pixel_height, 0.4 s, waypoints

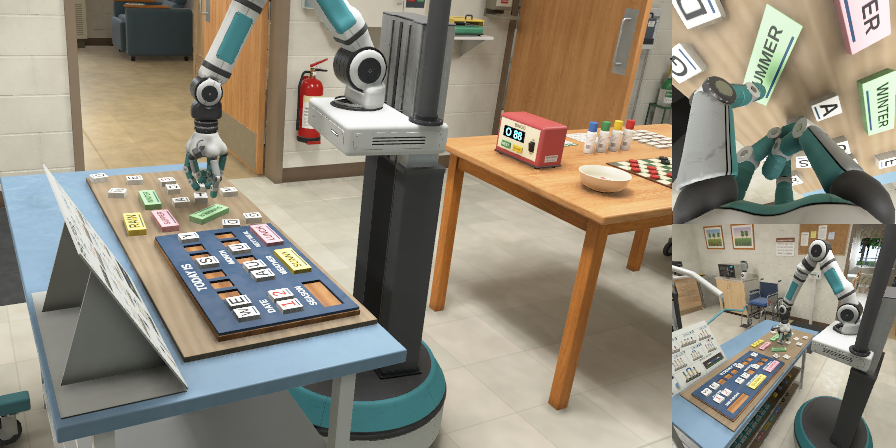R -295 612 1734, 0 100 -1, -54 1 84, 50, tips 0 -47 147, -20 7 93, 16 21 147, -15 21 147, 13 4 122. Base. Camera 684, 3 37 93, 100 -7 0

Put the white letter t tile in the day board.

R200182060501533500499t500500500i500500500m500500500r500500499l501501499 B500500500
